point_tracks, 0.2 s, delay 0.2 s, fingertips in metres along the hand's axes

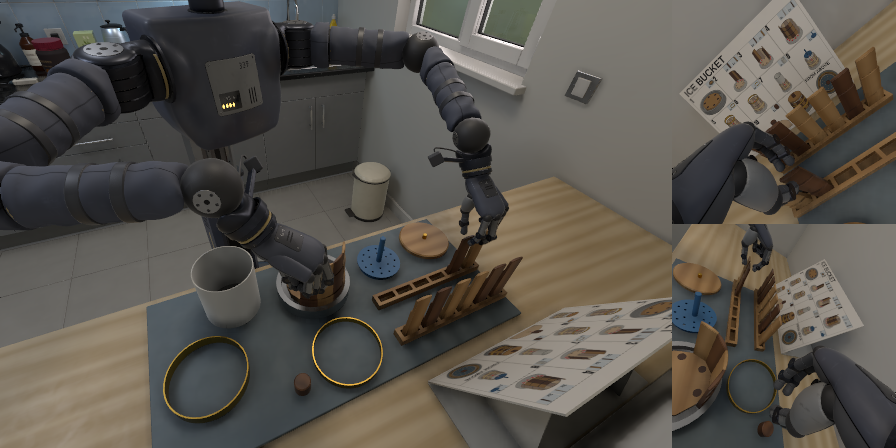R -55 100 526, -4 74 67, 100 9 -3, 18, tips 15 31 125, 24 63 126, 7 63 125, -10 40 66, -21 39 60. L 309 25 726, -4 74 67, -41 -62 67, 19, tips 15 -30 124, 24 -63 126, 6 -64 125, -10 -41 65, -21 -39 60. Base. Camera 1530, 5 -74 -67
0: (299.8, 230.5, 0.446)
1: (290.8, 281.5, 0.526)
2: (313.2, 283.5, 0.525)
3 thumb: (0.015, 0.031, 0.125)
4 index: (0.024, 0.063, 0.126)
5 middle: (0.007, 0.063, 0.125)
6 ring: (-0.010, 0.040, 0.066)
7 little: (-0.021, 0.039, 0.060)
10: (488.0, 191.6, 0.646)
11: (463.1, 228.4, 0.739)
12: (474.7, 239.2, 0.713)
13 thumb: (0.015, -0.030, 0.124)
14 index: (0.024, -0.063, 0.126)
15 middle: (0.006, -0.064, 0.125)
16 ring: (-0.010, -0.041, 0.065)
17 little: (-0.021, -0.039, 0.060)
base: (0.000, 0.000, 0.000)

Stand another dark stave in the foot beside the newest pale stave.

0: (299.8, 230.6, 0.445)
1: (290.9, 281.6, 0.526)
2: (313.2, 283.6, 0.525)
4 index: (0.023, 0.062, 0.126)
7 little: (-0.021, 0.039, 0.059)
10: (485.5, 197.4, 0.655)
11: (463.1, 234.8, 0.744)
12: (470.6, 241.9, 0.727)
13 thumb: (0.015, -0.037, 0.124)
14 index: (0.024, -0.054, 0.125)
15 middle: (0.006, -0.057, 0.125)
16 ring: (-0.010, -0.041, 0.066)
17 little: (-0.021, -0.039, 0.059)
